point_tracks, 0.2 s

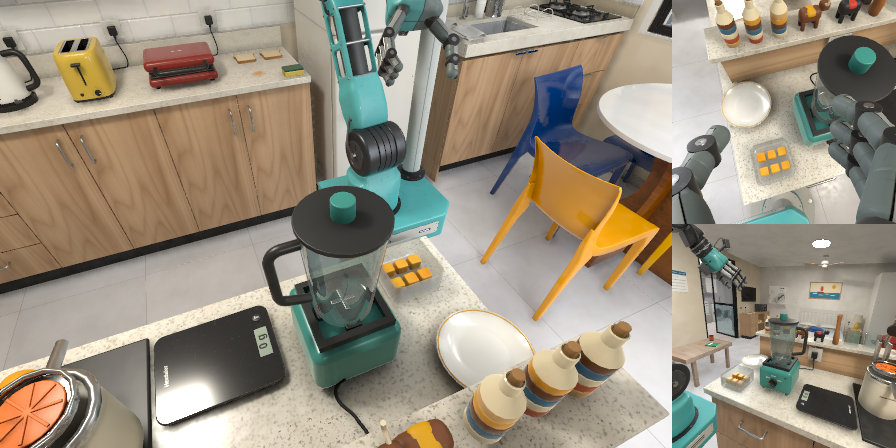R 119 -219 506, 8 99 -9, -99 7 -14, 71, tips 0 -47 122, 19 39 123, 0 39 123, -19 39 123. Camera 1546, -1 -73 -68
0: (410.7, -11.2, 0.517)
1: (449.7, 67.8, 0.513)
2: (388.1, 68.4, 0.500)
3: (0.000, -0.047, 0.122)
4: (0.019, 0.039, 0.123)
5: (0.000, 0.039, 0.123)
6: (-0.019, 0.039, 0.123)

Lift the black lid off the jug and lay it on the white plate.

0: (415.2, -9.7, 0.491)
1: (447.7, 76.9, 0.493)
2: (390.7, 76.9, 0.485)
3: (0.000, -0.039, 0.121)
4: (0.019, 0.034, 0.123)
5: (0.000, 0.034, 0.123)
6: (-0.019, 0.034, 0.123)
